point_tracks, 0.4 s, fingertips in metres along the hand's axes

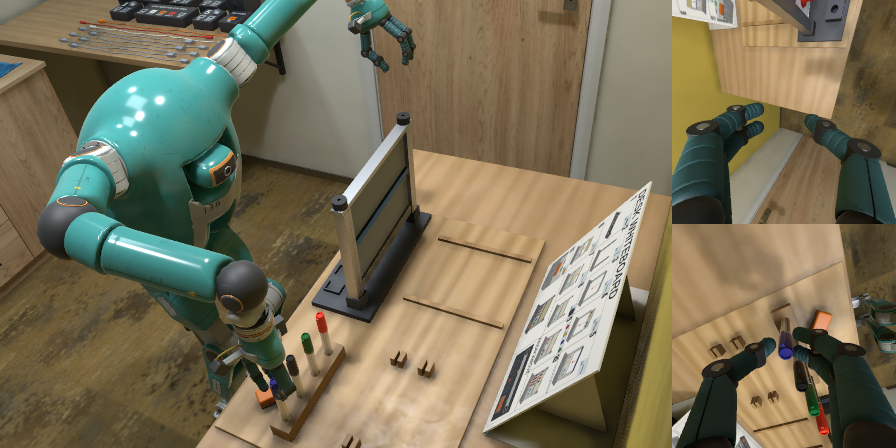R -99 264 1015, 13 76 64, -65 -42 63, 17, tips 0 -18 146, 12 17 147, -12 16 147. L 129 -359 1370, 52 76 38, -71 14 69, 45, tips 0 32 146, 12 -30 146, -12 -30 147. Base. Camera 980, -14 -75 -65
0: (258.3, 338.1, 0.938)
1: (280.8, 392.1, 1.003)
2: (267.2, 378.6, 1.027)
3 thumb: (0.000, -0.018, 0.146)
4 index: (0.012, 0.017, 0.147)
5 middle: (-0.012, 0.016, 0.147)
10: (366.4, 10.8, 1.324)
11: (382.8, 64.3, 1.392)
12: (405.6, 54.7, 1.348)
13 thumb: (0.000, 0.032, 0.146)
14 index: (0.012, -0.030, 0.146)
15 middle: (-0.012, -0.030, 0.147)
base: (0.000, 0.000, 0.000)

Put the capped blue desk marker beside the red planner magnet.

0: (258.3, 338.1, 0.938)
1: (278.2, 389.5, 1.007)
2: (269.7, 381.2, 1.022)
3 thumb: (0.000, -0.012, 0.145)
4 index: (0.012, 0.009, 0.147)
5 middle: (-0.012, 0.010, 0.147)
10: (366.4, 10.8, 1.324)
11: (382.8, 64.3, 1.392)
12: (405.6, 54.8, 1.348)
13 thumb: (0.000, 0.031, 0.146)
